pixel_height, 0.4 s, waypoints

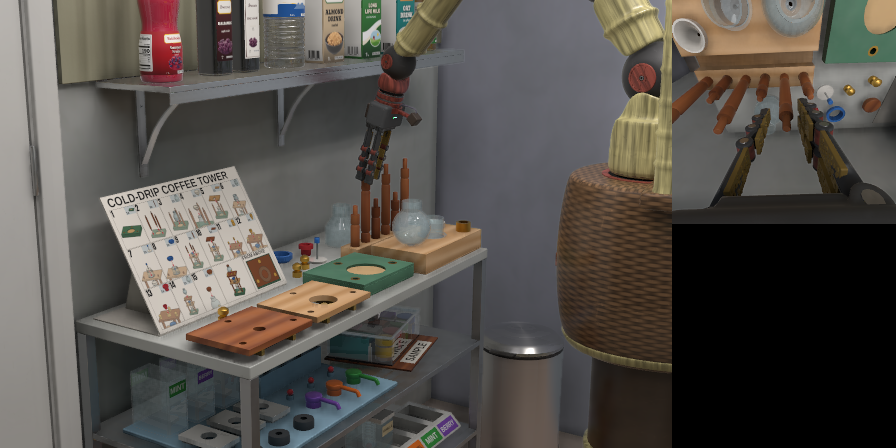R 84 451 2372, -22 97 14, -56 -1 -83, 39. Base. Camera 657, 0 24 97, 100 0 0

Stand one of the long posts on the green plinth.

R364194147500501499500 B500500500
